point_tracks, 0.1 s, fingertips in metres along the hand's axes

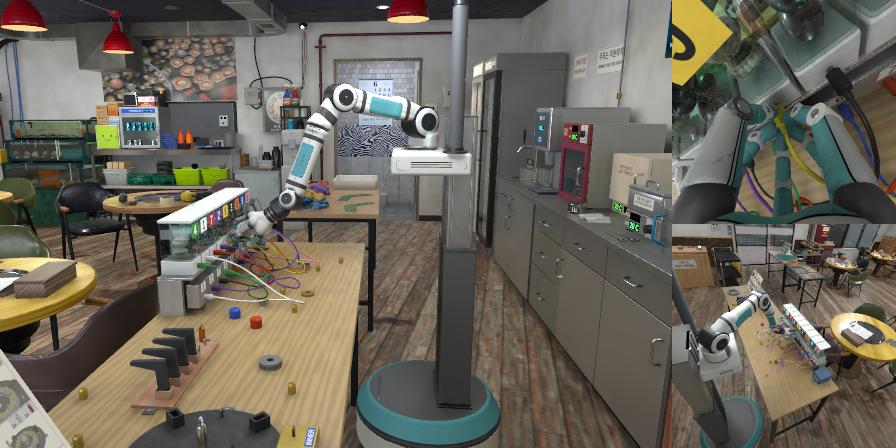R -360 60 1896, -79 58 19, 60 79 12, 14, tips 0 -25 147, 13 -7 144, 8 7 142, -7 7 142, -12 -6 143. Base. Camera 1418, -1 -98 -21
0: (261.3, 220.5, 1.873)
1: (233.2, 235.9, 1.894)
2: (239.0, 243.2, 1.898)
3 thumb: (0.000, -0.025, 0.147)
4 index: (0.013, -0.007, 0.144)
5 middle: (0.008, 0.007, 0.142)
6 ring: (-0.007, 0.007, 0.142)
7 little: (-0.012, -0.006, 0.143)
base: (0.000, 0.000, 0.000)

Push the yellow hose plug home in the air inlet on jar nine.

0: (259.9, 220.6, 1.874)
1: (233.1, 237.5, 1.896)
2: (236.5, 241.8, 1.898)
3 thumb: (0.000, -0.024, 0.147)
4 index: (-0.003, 0.002, 0.133)
5 middle: (-0.003, -0.004, 0.131)
6 ring: (0.003, -0.003, 0.132)
7 little: (0.003, 0.002, 0.133)
